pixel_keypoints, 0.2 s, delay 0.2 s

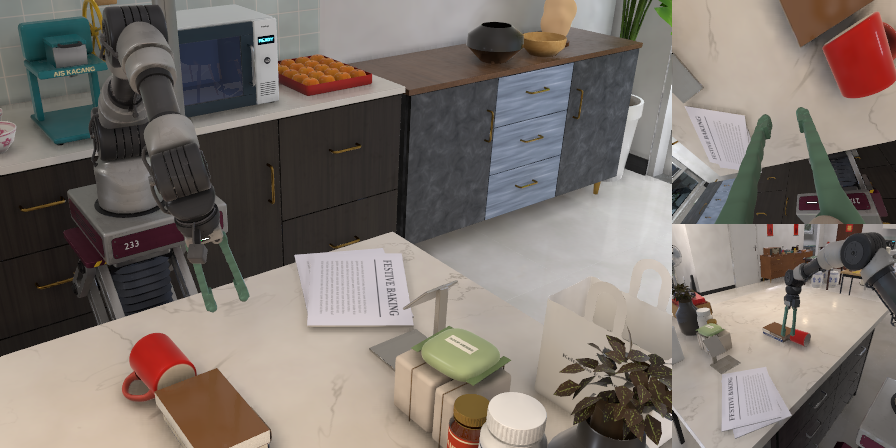R -187 123 1267, 17 77 62, -94 31 -14, 39. Camera 801, 0 -89 -45

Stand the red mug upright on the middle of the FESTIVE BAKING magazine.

R342531491393605488326643464
